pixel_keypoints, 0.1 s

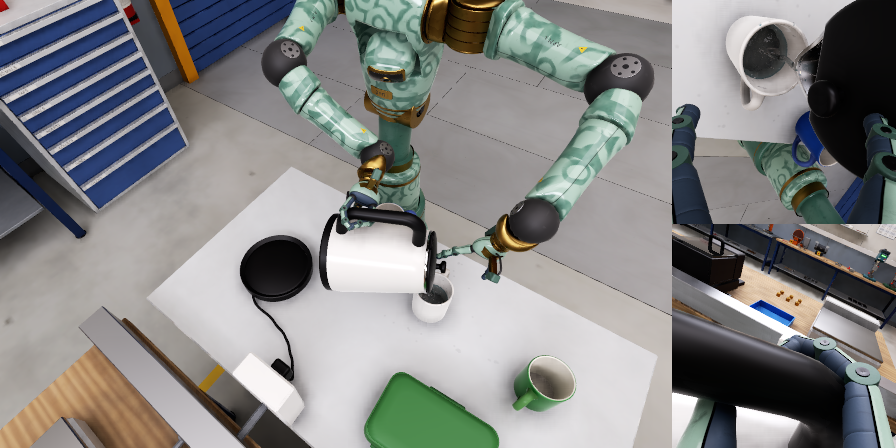R 31 7 655, -29 80 -53, -91 -41 -11, 0, tips 0 4 90, 0 7 94. L 236 78 708, -34 48 81, -90 -41 -14, 83, tips 0 49 97, 0 -50 97. Camera 823, -7 -60 -79

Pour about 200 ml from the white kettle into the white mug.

R535427497523507498512500498t500520479i500463454 L669518500602546501646576500t500507496i500500500
